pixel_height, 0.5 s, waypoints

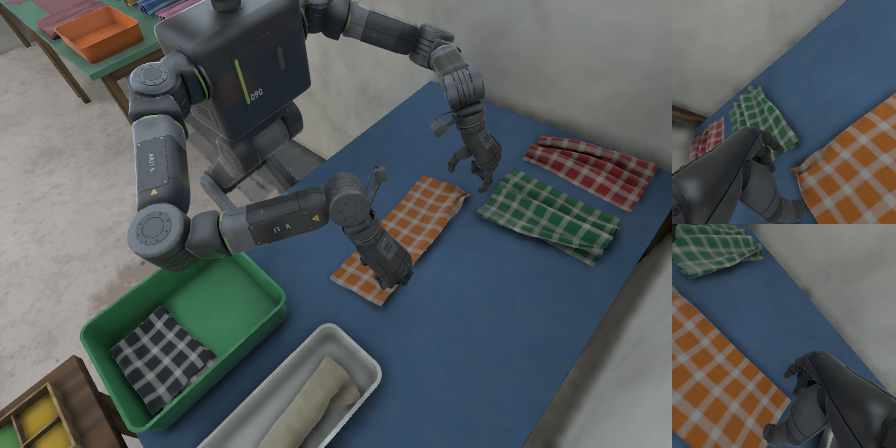R 19 669 388, -20 97 12, 84 23 -50, 48, tips 15 4 124, 15 90 126, 6 44 74, -10 40 66, -22 39 59. L 236 666 628, -17 97 16, -72 -24 66, 47, tips 15 -4 124, 15 -90 125, 6 -44 74, -10 -40 66, -22 -39 60. Base. Camera 740, -9 79 61, 99 12 0

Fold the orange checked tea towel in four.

R389252083497461491501t500500500i500500500m500500500r500500500l500500500 L469170086494506493501t500500500i500500500m500500499r500500500l500500500 B500500500
